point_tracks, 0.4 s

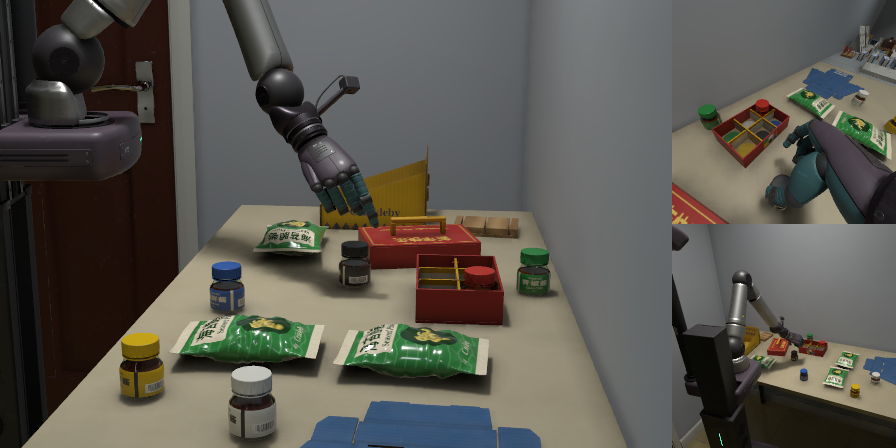R 45 -16 1474, 45 83 32, 24 24 -94, 42, tips 15 8 124, 15 86 125, 6 44 74, -10 40 66, -21 39 59. Base. Camera 458, 0 -97 -24
0: (329.1, 145.8, 1.435)
1: (359.2, 208.1, 1.503)
2: (370.1, 217.2, 1.445)
3: (0.015, 0.008, 0.124)
4: (0.015, 0.086, 0.125)
5: (0.006, 0.044, 0.074)
6: (-0.010, 0.040, 0.066)
7: (-0.021, 0.039, 0.059)
base: (0.000, 0.000, 0.000)

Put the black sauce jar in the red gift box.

0: (317.1, 155.6, 1.459)
1: (348.1, 217.3, 1.524)
2: (356.3, 226.6, 1.465)
